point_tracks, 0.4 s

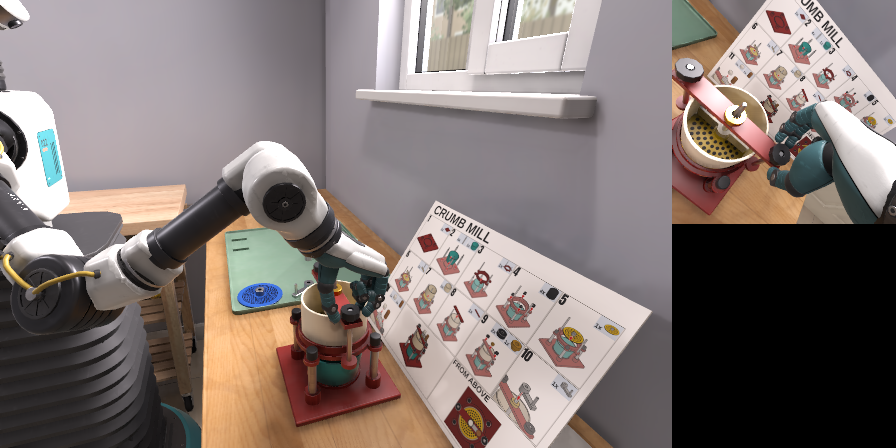R 20 123 516, -1 94 35, 86 -17 47, 32, tips 15 23 125, 24 70 125, 6 71 125, -10 40 65, -21 39 59. Base. Camera 490, 1 -93 -36
0: (350.6, 231.0, 0.474)
1: (332.8, 313.5, 0.504)
2: (363.6, 303.3, 0.529)
3: (0.015, 0.023, 0.125)
4: (0.024, 0.070, 0.125)
5: (0.006, 0.071, 0.125)
6: (-0.010, 0.040, 0.065)
7: (-0.021, 0.039, 0.059)
base: (0.000, 0.000, 0.000)

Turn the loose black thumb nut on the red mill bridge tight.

0: (351.8, 231.3, 0.472)
1: (342.7, 318.2, 0.494)
2: (356.4, 298.8, 0.538)
6: (-0.010, 0.040, 0.066)
7: (-0.021, 0.040, 0.059)
